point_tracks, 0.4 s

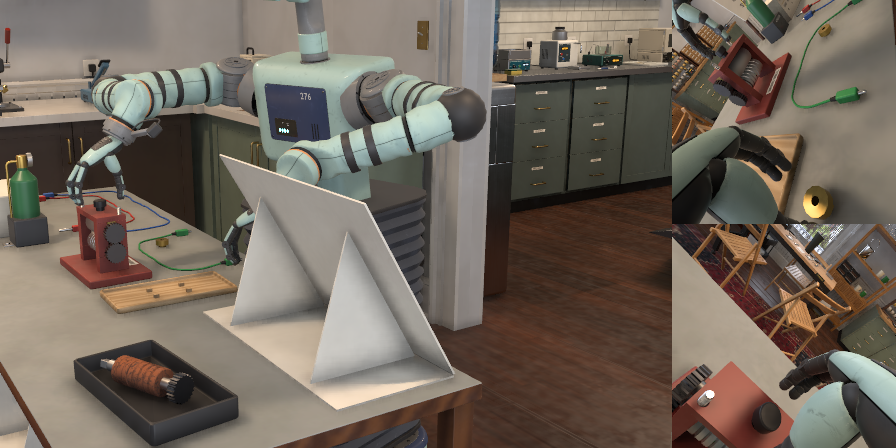R -449 -52 1603, 3 97 23, -84 15 -52, 66, tips 13 0 104, 18 78 105, 3 79 105. L -152 63 1548, 0 97 25, 99 4 -14, 50, tips 13 -7 104, 18 -70 105, 4 -70 105. Base. Camera 496, 0 -97 -25
0: (92.5, 132.9, 1.576)
1: (120.7, 192.9, 1.625)
2: (76.0, 198.9, 1.581)
3: (0.013, 0.000, 0.104)
4: (0.018, 0.078, 0.105)
5: (0.003, 0.079, 0.105)
10: (250.4, 193.4, 1.519)
11: (270.9, 258.1, 1.543)
12: (233.5, 256.6, 1.553)
13: (0.013, -0.007, 0.104)
14: (0.018, -0.070, 0.105)
15: (0.004, -0.070, 0.105)
base: (0.000, 0.000, 0.000)

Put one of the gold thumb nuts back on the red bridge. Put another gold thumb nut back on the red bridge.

0: (108.6, 115.0, 1.613)
1: (132.3, 173.7, 1.669)
2: (95.9, 180.1, 1.612)
3: (0.013, 0.002, 0.104)
4: (0.018, 0.076, 0.105)
5: (0.003, 0.076, 0.105)
10: (250.4, 193.2, 1.519)
11: (271.0, 257.9, 1.544)
12: (233.5, 256.4, 1.554)
13: (0.013, -0.008, 0.104)
15: (0.004, -0.071, 0.105)
